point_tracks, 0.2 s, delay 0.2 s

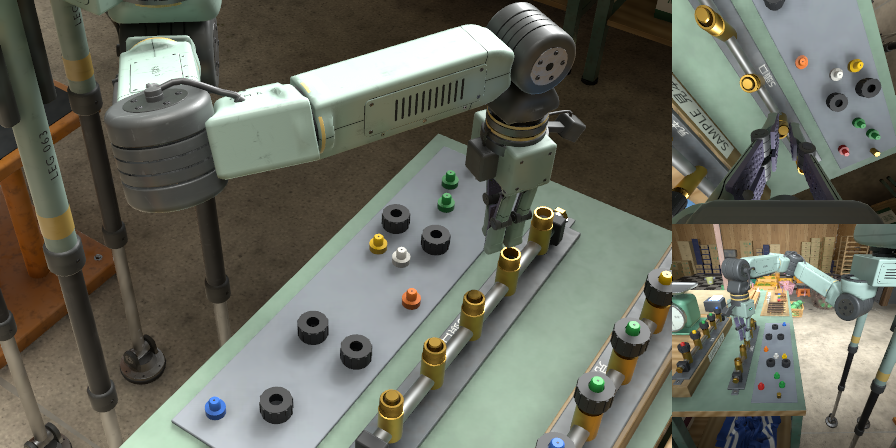R 185 6 1144, -1 72 69, -42 -63 66, 12. Camera 916, 0 -72 -69
0: (510.8, 147.1, 1.061)
1: (504.9, 237.7, 1.133)
2: (490.0, 219.6, 1.154)

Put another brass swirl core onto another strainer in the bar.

0: (526.4, 148.0, 1.067)
1: (519.4, 237.0, 1.140)
2: (506.3, 221.5, 1.159)
